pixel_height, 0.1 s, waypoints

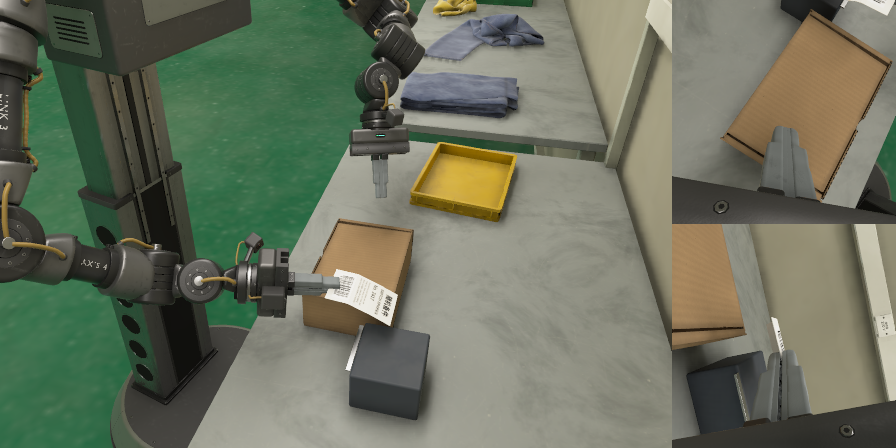R -6 606 707, 99 9 6, 10 -100 -2, 0. L 88 570 943, 5 85 -53, -100 0 -9, 0. Base. Camera 750, 0 57 82, 100 0 0

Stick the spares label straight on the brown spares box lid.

R332252149499500496499 L380191179501499500500 B501500500
